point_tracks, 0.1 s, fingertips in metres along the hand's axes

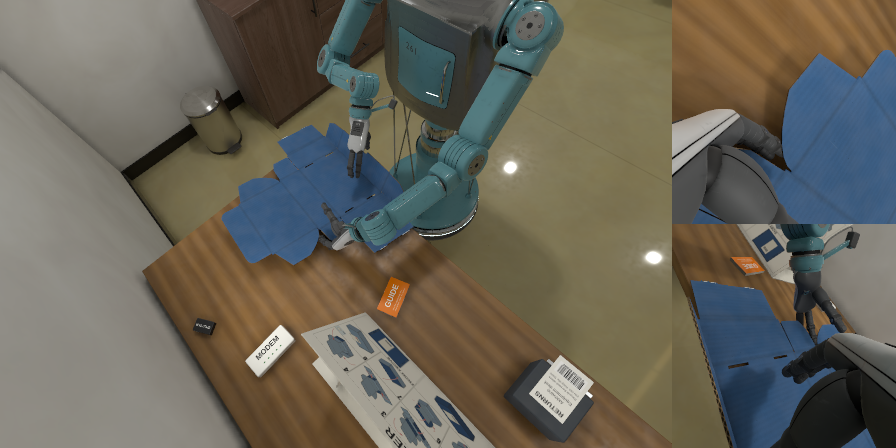R 79 -197 1090, 13 50 86, -35 83 -44, 96, tips 15 -12 123, 21 101 126, 4 106 125. L -39 -1 1025, -61 -51 61, 12 -82 -56, 96, tips 15 12 123, 21 -96 126, 4 -106 125. Base. Camera 960, -14 -46 -88
0: (357.7, 131.5, 0.988)
1: (366.3, 145.9, 1.115)
2: (354.3, 173.9, 1.065)
3 thumb: (0.015, -0.012, 0.123)
4 index: (0.021, 0.101, 0.126)
5 middle: (0.004, 0.106, 0.125)
10: (347.8, 245.1, 0.952)
11: (323.7, 206.0, 0.993)
12: (319.8, 238.6, 1.058)
13 thumb: (0.015, 0.012, 0.123)
14 index: (0.021, -0.096, 0.126)
15 middle: (0.004, -0.106, 0.125)
base: (0.000, 0.000, 0.000)

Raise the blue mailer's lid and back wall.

0: (355.9, 126.7, 0.970)
1: (361.4, 142.2, 1.101)
2: (355.2, 170.9, 1.044)
3 thumb: (0.015, -0.013, 0.123)
4 index: (0.021, 0.106, 0.124)
5 middle: (0.004, 0.106, 0.126)
10: (347.8, 245.1, 0.952)
11: (323.7, 206.0, 0.993)
12: (319.8, 238.5, 1.058)
14 index: (0.021, -0.095, 0.127)
15 middle: (0.004, -0.106, 0.126)
